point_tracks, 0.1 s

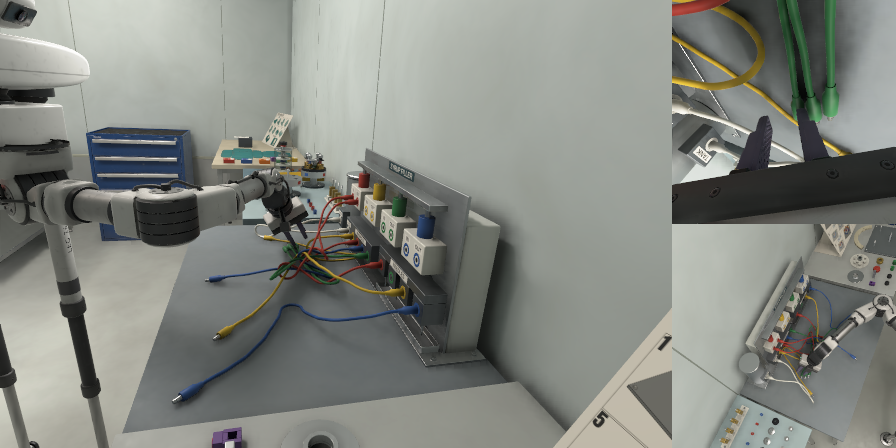R -111 40 1127, 29 66 70, -85 51 -13, 29. Base. Camera 1240, 5 -95 -32
0: (281.5, 208.8, 1.044)
1: (304.4, 232.5, 1.131)
2: (290.0, 241.1, 1.124)
base: (0.000, 0.000, 0.000)

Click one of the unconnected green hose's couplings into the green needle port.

0: (281.7, 209.0, 1.043)
1: (303.4, 233.4, 1.131)
2: (288.8, 241.5, 1.123)
